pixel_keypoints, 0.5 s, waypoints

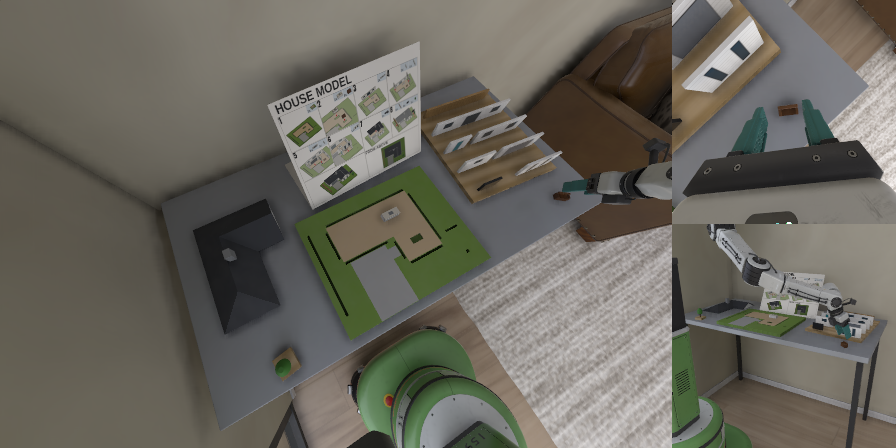R 691 -101 636, 7 -8 99, 99 13 -6, 50. Base. Head -29 69. Camera 1403, 0 -36 -93

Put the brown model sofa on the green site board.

R773449577716451563739457563 B500500500 E500500
